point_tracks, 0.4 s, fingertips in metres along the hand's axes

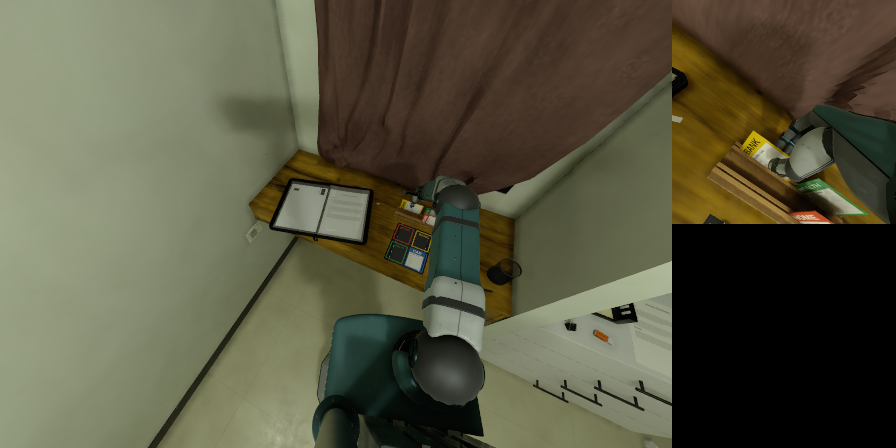R 382 -102 1115, -12 55 83, 45 -71 54, 15, tips 15 32 124, 21 61 126, 4 62 126. Base. Camera 1734, 0 -57 -82
0: (422.5, 186.0, 1.016)
1: (410.8, 204.8, 1.106)
2: (412.7, 200.2, 1.124)
3 thumb: (0.015, 0.032, 0.124)
4 index: (0.021, 0.061, 0.126)
5 middle: (0.004, 0.062, 0.126)
base: (0.000, 0.000, 0.000)

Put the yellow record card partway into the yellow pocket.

0: (422.5, 186.1, 1.016)
1: (411.2, 203.8, 1.110)
2: (412.3, 201.2, 1.121)
3 thumb: (0.015, 0.039, 0.124)
4 index: (0.021, 0.052, 0.126)
5 middle: (0.004, 0.052, 0.126)
